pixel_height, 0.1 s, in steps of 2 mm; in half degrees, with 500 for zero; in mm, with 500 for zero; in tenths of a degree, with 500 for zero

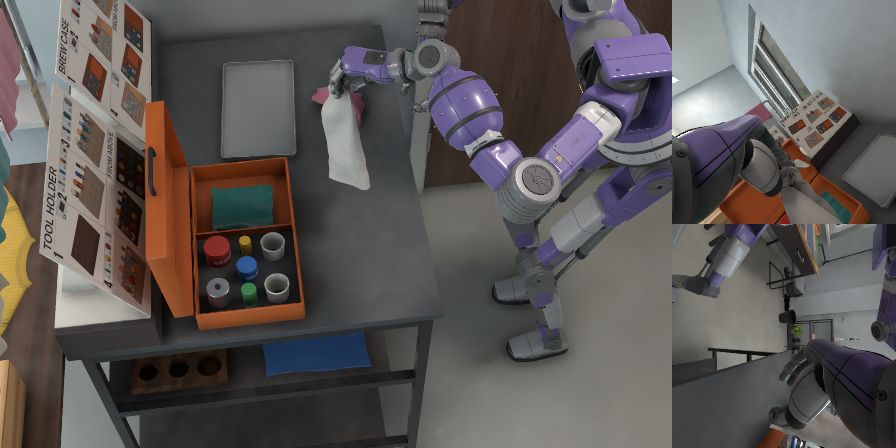R 150 1550 1460, -60 72 -35, 60 12 -79, 40, tips 15 19 124, 21 74 126, 4 75 126, -13 74 122. L -8 1332 1295, -45 89 12, 85 46 -24, 0, tips 17 -35 123, 23 -49 125, 4 -45 125, -13 -47 122. Base. Camera 2507, -1 81 58, 100 2 0

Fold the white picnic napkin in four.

R413101477507489515501t500499500i500500500m500500500r500500500 L342083589500515499500t501476490i496517492m501506497r500500500 B500500500
